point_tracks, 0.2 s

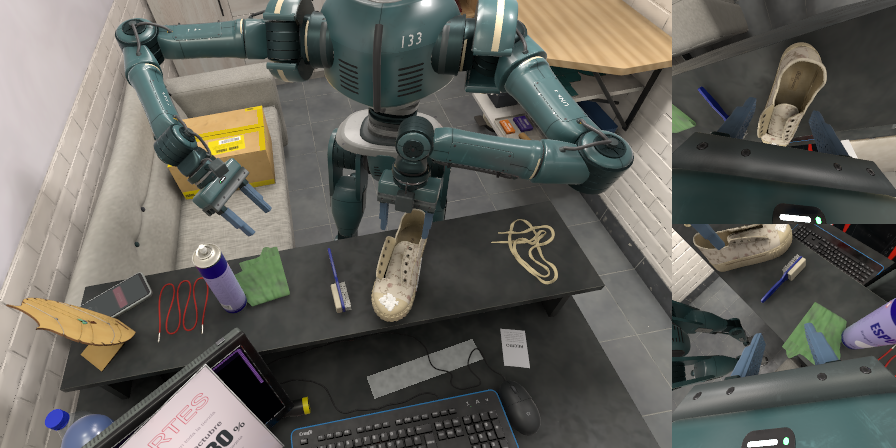R -164 -11 863, 66 65 37, -42 73 -54, 56. L 141 7 859, 3 74 68, 94 21 -27, 75. Base. Camera 785, -9 -61 -79
0: (211.0, 177.4, 0.819)
1: (265.1, 204.6, 0.884)
2: (245.8, 231.3, 0.842)
10: (409.0, 179.2, 0.778)
11: (426.7, 231.2, 0.846)
12: (381.1, 221.4, 0.872)
base: (0.000, 0.000, 0.000)

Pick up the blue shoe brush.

0: (212.7, 179.2, 0.827)
1: (266.8, 206.4, 0.889)
2: (246.6, 232.9, 0.849)
10: (386.3, 187.1, 0.757)
11: (400.6, 233.0, 0.839)
12: (369.1, 229.9, 0.850)
